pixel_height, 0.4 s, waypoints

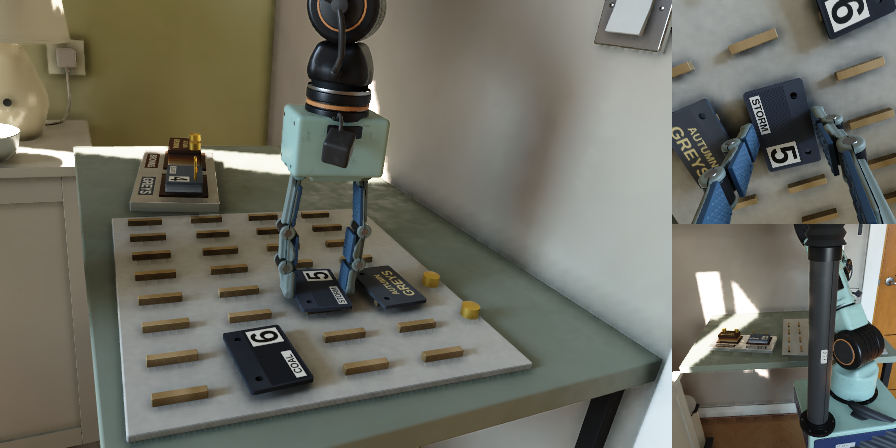R 11 283 552, 0 100 0, -95 0 -30, 55. Base. Camera 319, 4 37 93, 99 -11 0

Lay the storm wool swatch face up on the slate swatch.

R311235075500488500494
